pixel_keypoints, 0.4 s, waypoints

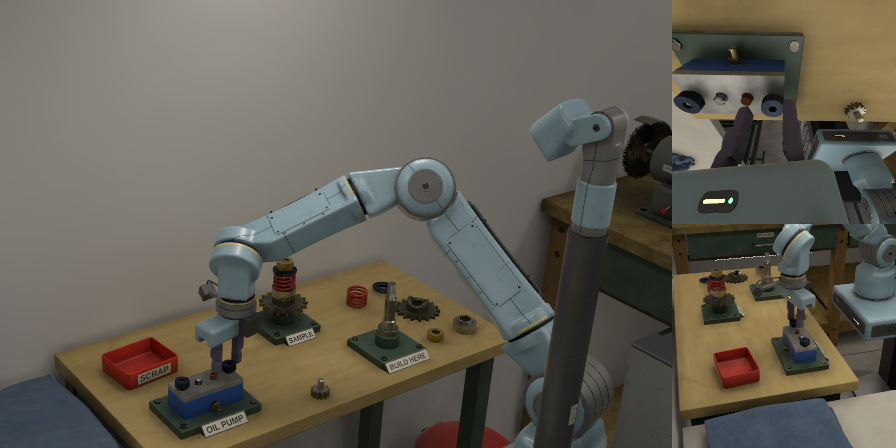R -176 228 1813, -7 91 40, 63 -27 73, 37. Base. Camera 1029, 6 -92 -40

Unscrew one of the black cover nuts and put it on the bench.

R405607497387700505419700488 B500500500
